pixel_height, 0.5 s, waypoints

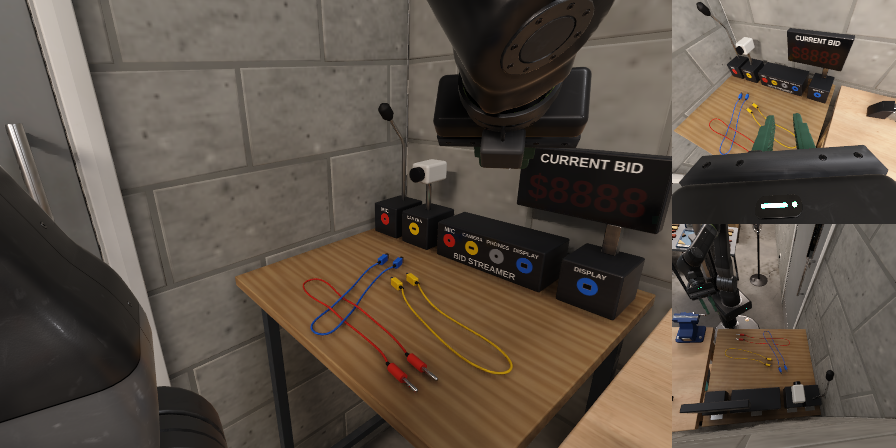R 176 81 405, 35 54 76, 91 0 -41, 26. Base. Camera 420, -2 35 94, 100 5 0

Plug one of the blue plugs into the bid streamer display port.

R501154340501500500500 B506483506
